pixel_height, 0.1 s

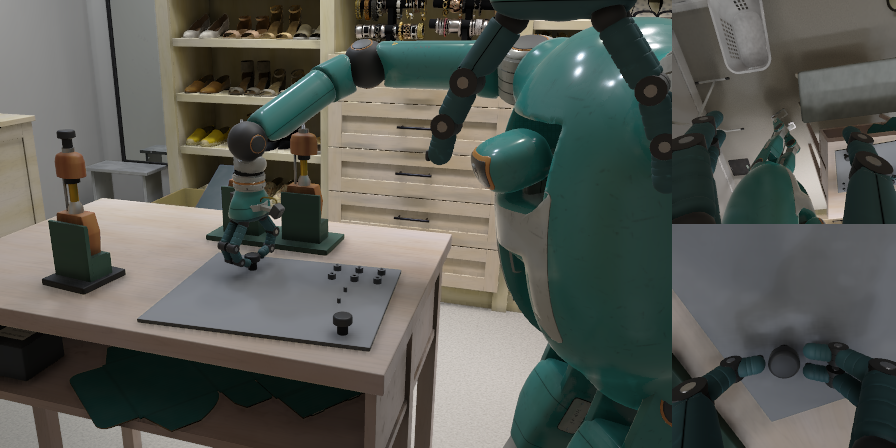R -160 443 1131, 0 100 0, -59 0 -81, 36, tips 0 -27 129, 12 26 130, -12 26 131. L 142 85 417, 1 100 0, -87 1 49, 126, tips 0 75 145, 12 -74 147, -12 -74 147. Base. Camera 466, 0 31 95, 100 0 0

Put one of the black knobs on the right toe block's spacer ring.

R252261022500500500498t500503500i500498500m500498500 L545153381 B500500500
